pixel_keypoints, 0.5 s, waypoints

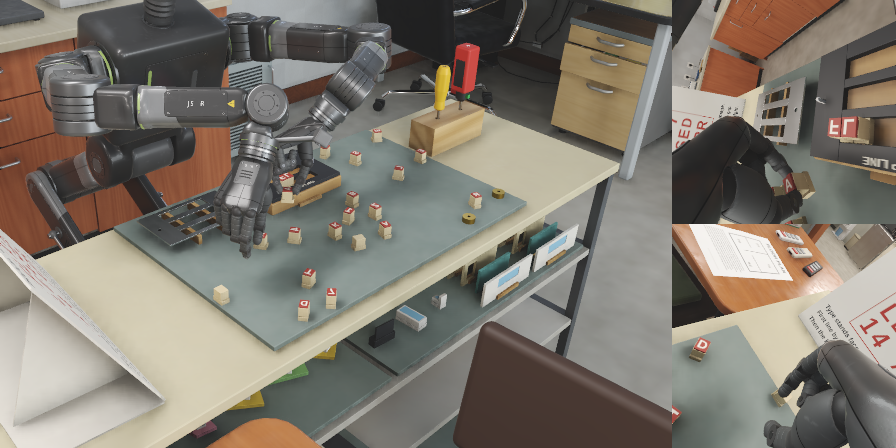R -136 33 1268, -4 85 52, -31 48 -82, 15, tips 15 26 124, 15 68 125, 7 43 74, -10 40 66, -22 39 59. L -91 -70 1469, -7 99 14, 100 7 2, 5, tips 15 -32 124, 16 -60 126, 7 -44 64, -10 -41 57, -21 -41 52. Base. Camera 793, 4 -85 -52

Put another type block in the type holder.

R415430500421519501412538498t500500500i500499500m500500500r500500500l500500500 L440318505457410514449413505t501489497i501510497m500499500r499499499l500500500 B500500500
